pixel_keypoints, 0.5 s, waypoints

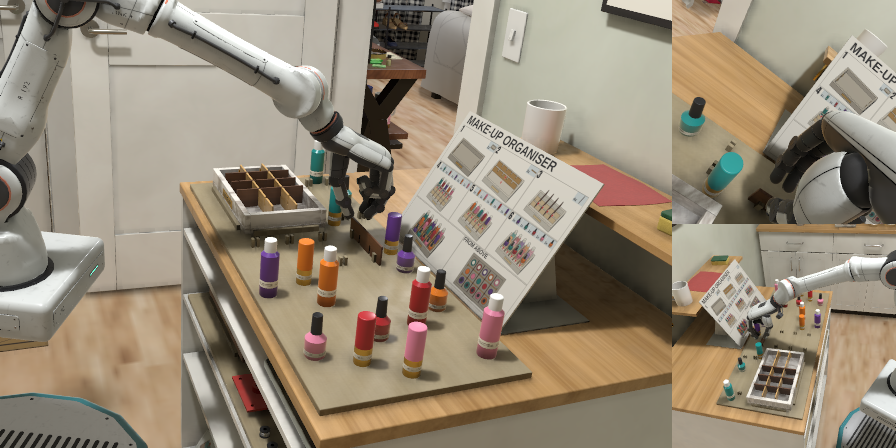R 44 -31 1546, -3 90 43, 93 -14 35, 16, tips 21 48 176, 33 85 178, 9 85 178, -14 57 94, -30 55 85. Camera 668, 8 -91 -40

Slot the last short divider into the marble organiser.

R522393501511479500530475502t500500500m500501500r500500500l500500500
